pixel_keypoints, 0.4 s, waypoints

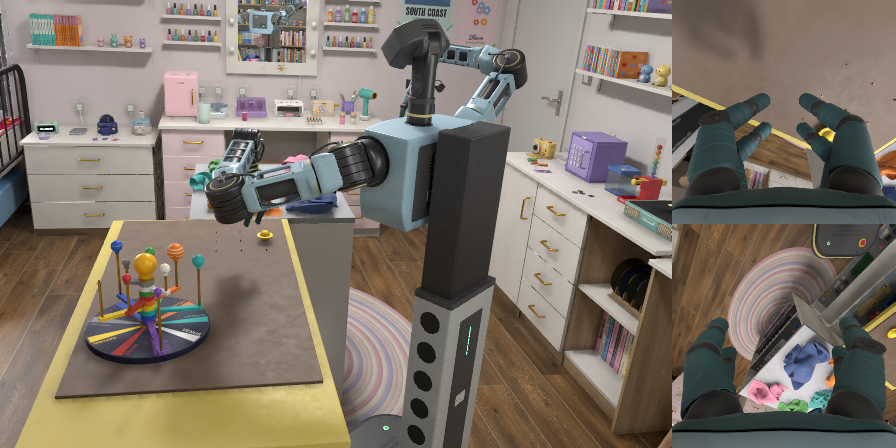R 267 -348 2051, -5 93 36, -67 24 -71, 112, tips 19 -66 131, 19 66 131, -19 66 131, -19 -66 131. L -247 -16 1736, -4 93 35, -63 -30 71, 29, tips 19 23 131, 19 -22 131, -19 -22 131, -19 23 131. Base. Camera 766, 5 -93 -36

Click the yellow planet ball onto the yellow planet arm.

R583287500i500500500m500500500 L428436600426486601430496595t500500500i500499500m500499500r500500500 B500500500
